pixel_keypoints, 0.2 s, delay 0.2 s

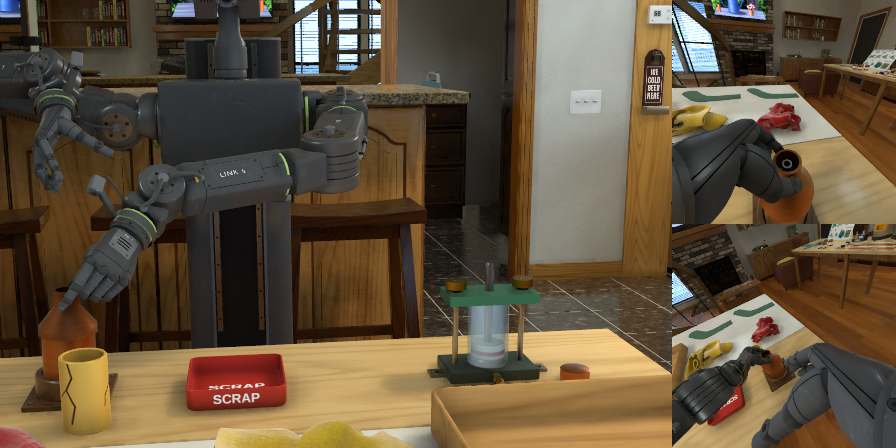R -384 -90 1311, 73 66 -17, -57 45 -69, 81, tips 13 -10 103, 18 89 104, 3 90 105, -11 90 102, -24 88 86. L -358 99 1149, -65 76 -1, -21 -17 96, 16, tips 13 -19 104, 13 -59 105, 6 -38 53, -8 -36 47, -18 -35 43. Base. Camera 447, -1 -98 -19

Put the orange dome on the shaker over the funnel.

R194335500 L291511502234608503232619500t500503500i500497500m500500500r500500501l500500500 B500500500
